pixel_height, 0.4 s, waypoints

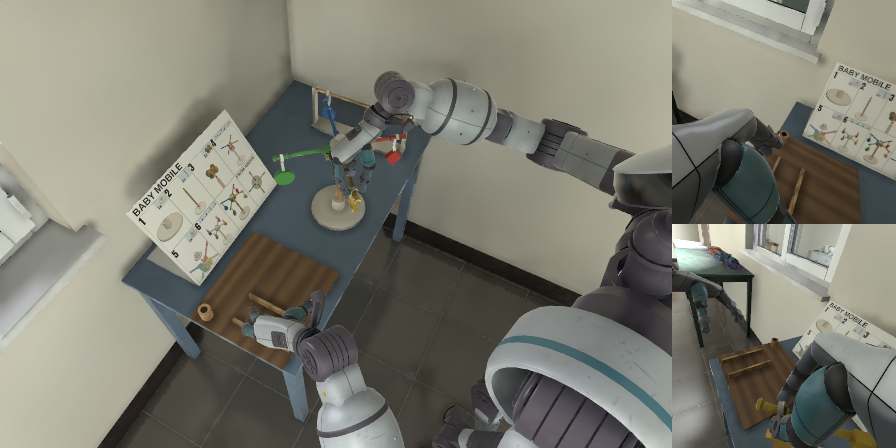R 57 957 734, 9 94 -33, -97 0 -24, 7, tips 22 36 153, 24 73 155, 9 54 85. L -106 1029 435, 5 72 69, 97 -19 12, 119, tips 21 14 152, 30 -130 154, 6 -130 154. Base. Camera 1251, 1 84 55, 100 -2 0

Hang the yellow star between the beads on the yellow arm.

R352186294500500500501t500499500i500501500m500500500 L282309222t500500500 B500500500
